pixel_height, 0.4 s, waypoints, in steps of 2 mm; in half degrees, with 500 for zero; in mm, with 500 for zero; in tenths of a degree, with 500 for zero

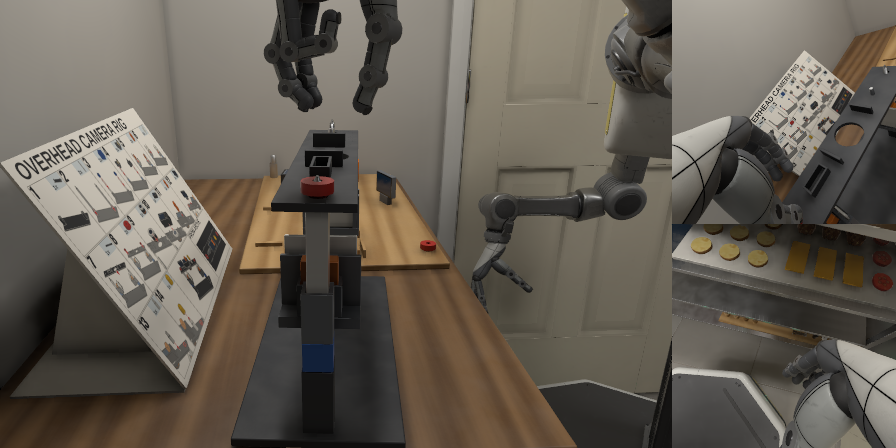R 426 621 1201, 52 78 -35, -81 58 9, 104, tips 9 -10 133, 25 112 135, 7 113 135, -11 113 131. L 0 46 475, -1 100 0, 89 1 -45, 36, tips 14 -25 134, 26 -78 135, 7 -77 135, -11 -43 68. Base. Camera 1177, 0 33 94, 100 0 0

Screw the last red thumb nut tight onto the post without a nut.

R505299278t500500500i500500500r500500500 L378116548500550499501t500500500i500501500m500500501r500500503 B500500500
